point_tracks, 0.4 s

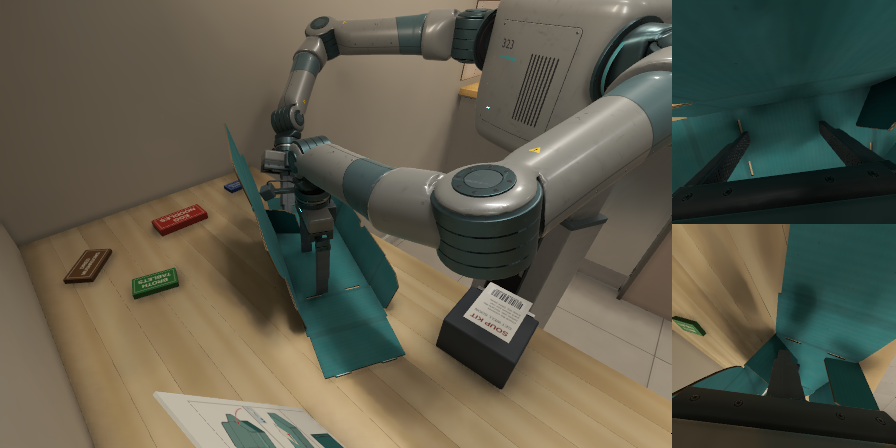R -122 -14 851, 1 99 -14, 91 4 40, 0. L -49 93 754, -2 82 57, -30 -55 78, 127. Base. Camera 1405, 2 -82 -57
0: (286.6, 171.3, 0.867)
1: (282.5, 217.4, 0.847)
2: (290.2, 217.8, 0.855)
10: (312.1, 220.5, 0.686)
11: (305.2, 245.0, 0.812)
12: (321.7, 288.1, 0.697)
base: (0.000, 0.000, 0.000)

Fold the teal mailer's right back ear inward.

0: (287.0, 180.7, 0.861)
1: (280.7, 226.2, 0.829)
2: (288.6, 227.2, 0.838)
10: (312.8, 224.2, 0.691)
11: (306.1, 247.9, 0.817)
12: (322.4, 291.3, 0.702)
